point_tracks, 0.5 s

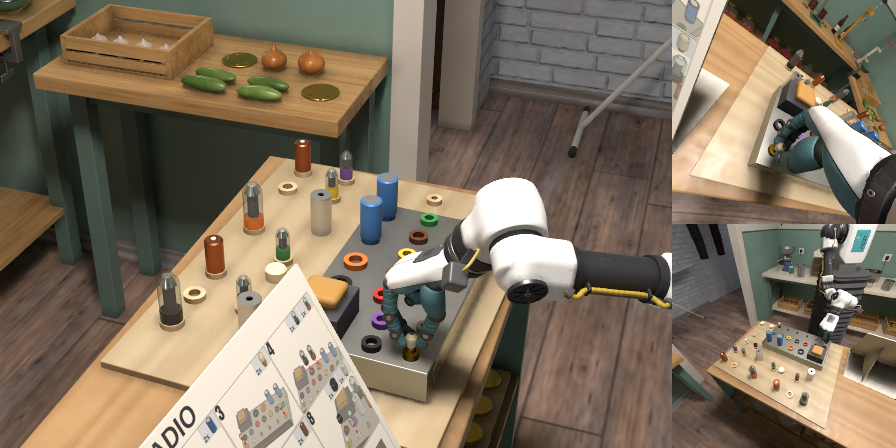R 95 139 1257, 1 85 52, -86 -26 43, 5, tips 14 37 124, 24 57 126, 7 55 124, -10 43 55, -22 42 51. Base. Camera 882, 0 -85 -53
0: (415.5, 254.1, 1.194)
1: (421.2, 338.7, 1.252)
2: (403.3, 332.6, 1.262)
3: (0.014, 0.037, 0.124)
4: (0.024, 0.057, 0.126)
5: (0.007, 0.055, 0.124)
6: (-0.010, 0.043, 0.055)
7: (-0.022, 0.042, 0.051)
base: (0.000, 0.000, 0.000)

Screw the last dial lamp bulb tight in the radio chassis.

0: (413.9, 254.5, 1.193)
1: (410.9, 340.6, 1.248)
2: (409.4, 330.5, 1.265)
3: (0.020, 0.058, 0.116)
4: (0.022, 0.046, 0.122)
5: (0.006, 0.048, 0.121)
6: (-0.010, 0.043, 0.056)
7: (-0.021, 0.042, 0.051)
